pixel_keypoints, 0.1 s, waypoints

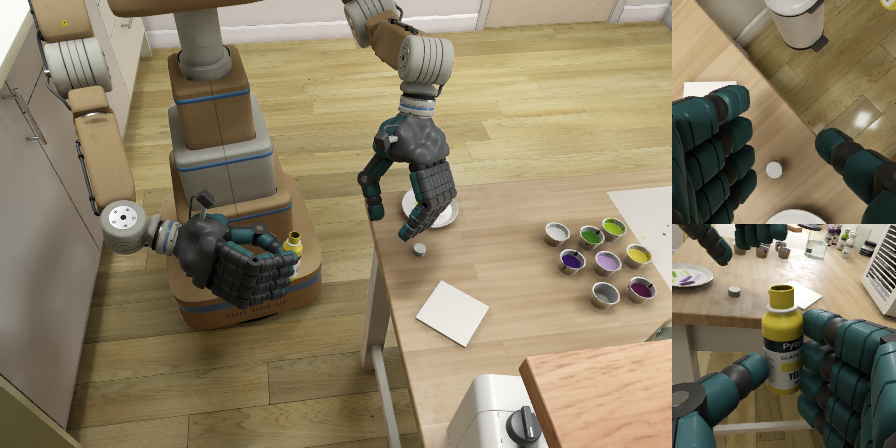R -101 70 903, 95 24 18, -2 64 -77, 25, tips 0 -26 179, 43 25 183, 14 25 183, -14 25 183, -43 25 183. L 111 -17 914, -12 93 36, -82 -30 49, 55, tips 0 42 180, 43 -39 184, 14 -39 184, -14 -39 184, -43 -39 184. Camera 818, 2 -64 -76

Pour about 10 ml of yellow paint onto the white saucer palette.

R378532488448545479445565490t500521493i500488495m500488495r500488495l500490497 L566378503533470487573486486t500501500i500500500m500500500r500500500l500500500
